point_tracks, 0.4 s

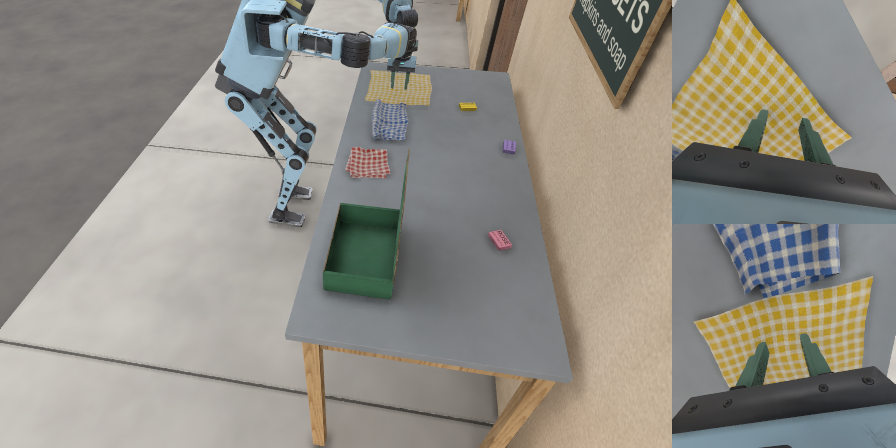R 264 -579 1858, 0 70 72, -99 -13 12, 45. L 292 -694 1971, 0 70 71, 91 -29 29, 44. Base. Camera 973, 0 -70 -71
0: (401.4, 56.8, 1.772)
1: (406.0, 85.2, 1.854)
2: (390.5, 83.8, 1.862)
10: (403.8, 39.5, 1.886)
11: (407.0, 65.1, 1.981)
12: (394.5, 67.9, 1.962)
base: (0.000, 0.000, 0.000)

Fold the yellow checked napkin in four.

0: (401.3, 60.7, 1.785)
1: (406.0, 88.7, 1.867)
2: (390.6, 87.3, 1.875)
10: (403.2, 43.6, 1.898)
11: (407.2, 69.7, 1.986)
12: (393.1, 70.6, 1.981)
